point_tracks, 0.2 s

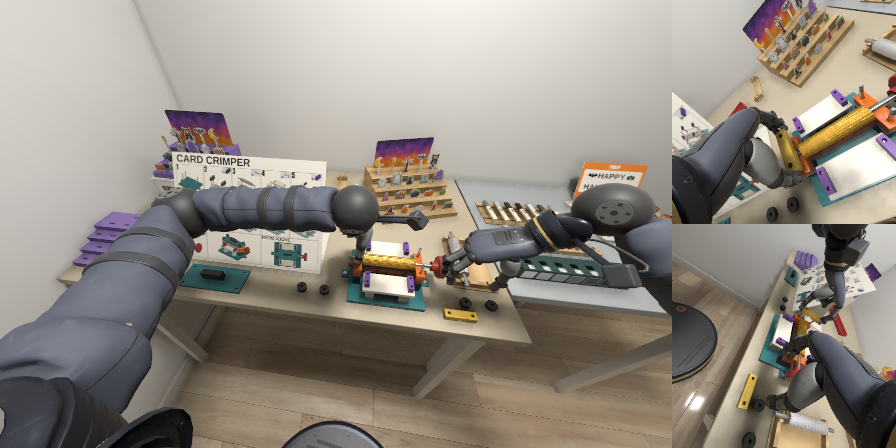R 274 115 452, 0 74 67, -96 -19 21, 66, tips 15 6 125, 24 86 125, 6 88 125, -10 40 66, -21 39 60. L 58 55 544, 0 74 67, -14 66 -73, 66, tips 15 -6 125, 24 -87 125, 7 -87 125, -10 -41 57, -22 -41 52. Base. Camera 522, 0 -74 -67
0: (500.0, 238.7, 0.371)
1: (494.5, 285.3, 0.442)
2: (448.1, 275.1, 0.461)
3: (0.015, 0.006, 0.125)
4: (0.024, 0.086, 0.125)
5: (0.006, 0.088, 0.125)
6: (-0.010, 0.040, 0.066)
7: (-0.021, 0.039, 0.060)
10: (363.0, 206.6, 0.463)
11: (357.8, 259.7, 0.512)
12: (360.0, 233.3, 0.575)
13: (0.015, -0.006, 0.125)
14: (0.024, -0.087, 0.125)
15: (0.007, -0.087, 0.125)
16: (-0.010, -0.041, 0.057)
17: (-0.022, -0.041, 0.052)
base: (0.000, 0.000, 0.000)

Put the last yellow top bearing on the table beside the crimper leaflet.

0: (474.8, 226.2, 0.385)
1: (467.9, 276.7, 0.451)
2: (435.1, 260.9, 0.481)
3: (0.015, 0.017, 0.125)
4: (0.024, 0.074, 0.125)
5: (0.006, 0.076, 0.125)
7: (-0.021, 0.039, 0.059)
10: (363.1, 197.5, 0.448)
11: (357.7, 250.6, 0.502)
12: (359.9, 228.8, 0.555)
13: (0.016, -0.029, 0.122)
14: (0.023, -0.075, 0.125)
15: (0.006, -0.075, 0.123)
16: (-0.010, -0.042, 0.056)
17: (-0.021, -0.041, 0.051)
